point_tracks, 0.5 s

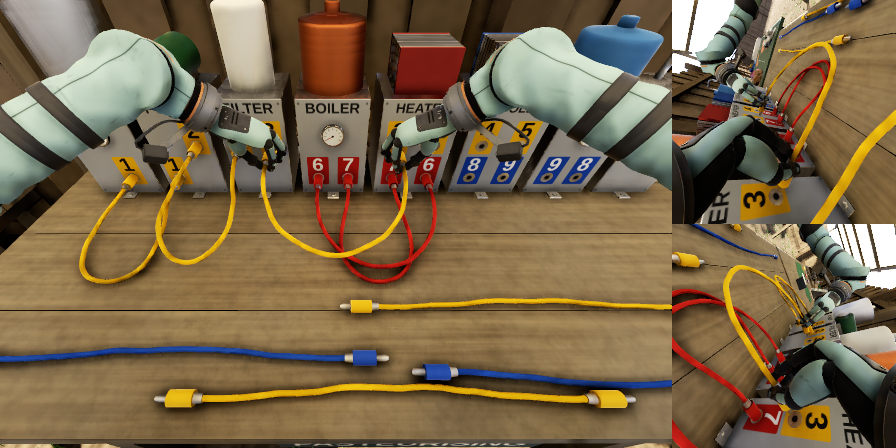R 112 -102 486, -6 40 91, -100 -5 -5, 6, tips 13 28 104, 22 44 105, 3 50 105. L -119 -102 484, 7 36 93, -100 3 7, 6, tips 13 -29 104, 18 -46 106, 4 -50 106. Base. Head 0 27. Camera 393, 0 -70 -71
0: (426.1, 109.5, 0.377)
1: (408.5, 163.8, 0.487)
2: (393.5, 162.8, 0.486)
3: (0.013, 0.028, 0.104)
4: (0.022, 0.044, 0.105)
5: (0.003, 0.050, 0.105)
10: (237.1, 111.5, 0.373)
11: (257.2, 163.2, 0.485)
12: (272.5, 162.6, 0.484)
13: (0.013, -0.029, 0.104)
14: (0.018, -0.046, 0.106)
15: (0.004, -0.050, 0.106)
base: (0.000, 0.000, 0.000)
head: (0.001, 0.473)

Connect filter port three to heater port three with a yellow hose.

0: (423.4, 102.6, 0.390)
1: (405.2, 156.9, 0.500)
2: (393.9, 156.2, 0.499)
3: (0.014, 0.047, 0.098)
4: (0.017, 0.032, 0.100)
5: (0.004, 0.044, 0.103)
10: (240.3, 105.4, 0.386)
11: (261.0, 157.1, 0.498)
12: (272.2, 156.6, 0.497)
13: (0.015, -0.048, 0.097)
14: (0.017, -0.033, 0.100)
15: (0.004, -0.043, 0.103)
head: (0.002, 0.474)
